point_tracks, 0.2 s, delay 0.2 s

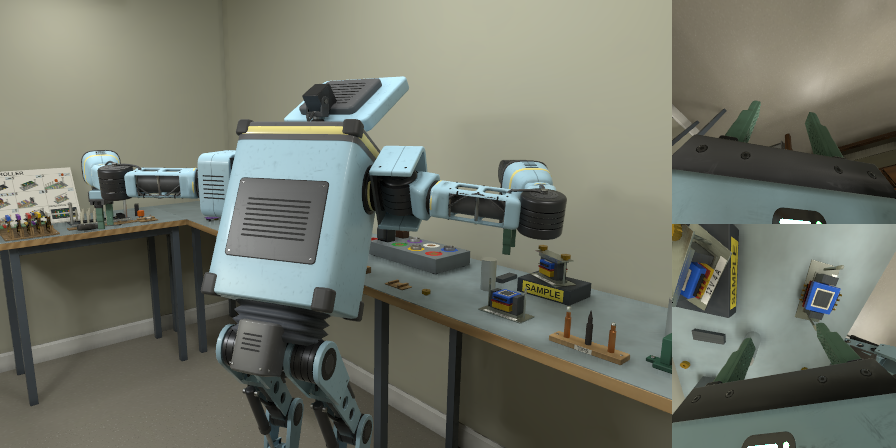R 486 63 1509, 0 98 20, -43 18 -89, 86. L -790 -2 1847, 1 98 20, 2 20 -98, 64. Base. Camera 541, -1 -98 -20
0: (510.8, 203.2, 1.485)
1: (510.7, 241.3, 1.557)
2: (505.2, 249.6, 1.462)
10: (101.6, 187.9, 1.822)
11: (99.9, 225.1, 1.806)
12: (109.7, 220.1, 1.888)
base: (0.000, 0.000, 0.000)

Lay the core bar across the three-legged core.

0: (510.7, 196.5, 1.601)
1: (500.0, 231.9, 1.677)
2: (517.1, 239.8, 1.574)
10: (101.5, 187.9, 1.822)
11: (99.8, 225.1, 1.805)
12: (109.6, 220.2, 1.888)
